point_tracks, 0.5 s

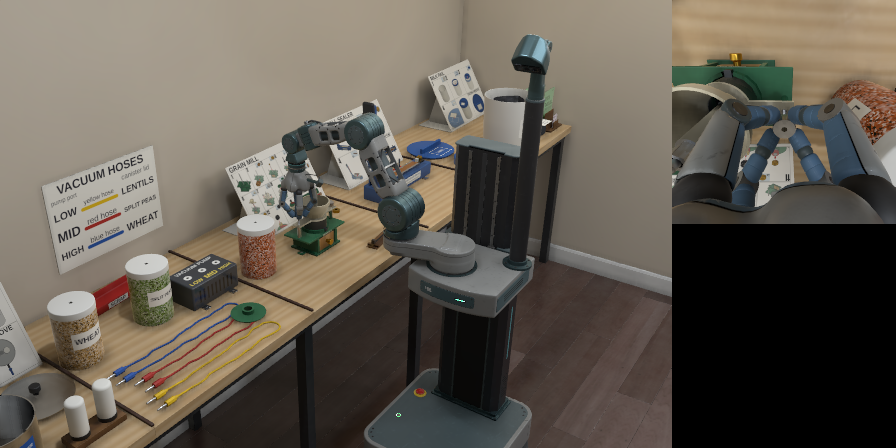R -129 -40 2567, 1 89 45, -99 8 -12, 21, tips 0 -19 158, 20 0 157, 0 21 157, -21 0 157. Base. Camera 1280, -1 -89 -45
0: (296.3, 179.5, 2.513)
1: (303.6, 211.0, 2.570)
2: (291.7, 211.9, 2.565)
3: (0.000, -0.019, 0.158)
4: (0.020, 0.000, 0.157)
5: (0.000, 0.021, 0.157)
6: (-0.021, 0.000, 0.157)
base: (0.000, 0.000, 0.000)

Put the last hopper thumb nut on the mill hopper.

0: (296.6, 182.4, 2.519)
1: (301.8, 214.0, 2.574)
2: (294.1, 214.6, 2.571)
3: (0.000, -0.010, 0.153)
4: (0.005, 0.001, 0.150)
5: (0.001, 0.005, 0.149)
6: (-0.007, 0.001, 0.150)
